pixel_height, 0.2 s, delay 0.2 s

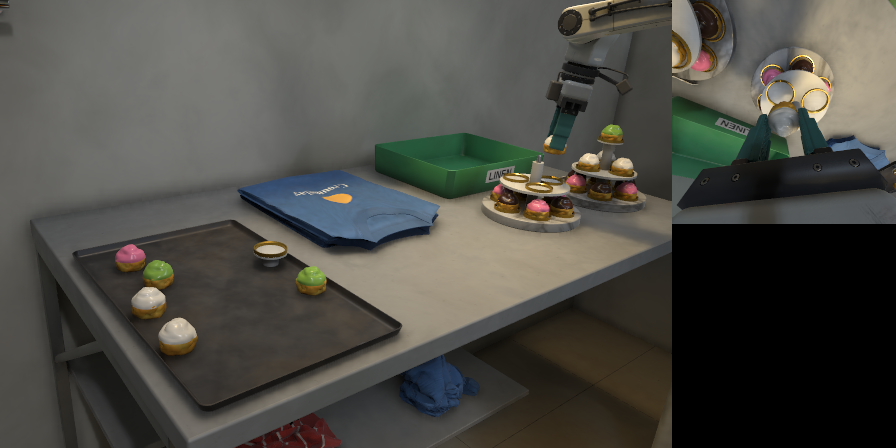R 463 251 1179, -14 99 2, -20 -1 -98, 40. Base. Camera 410, 2 36 93, 100 -5 0

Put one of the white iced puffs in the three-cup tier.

R553163110501500500498 B500500500
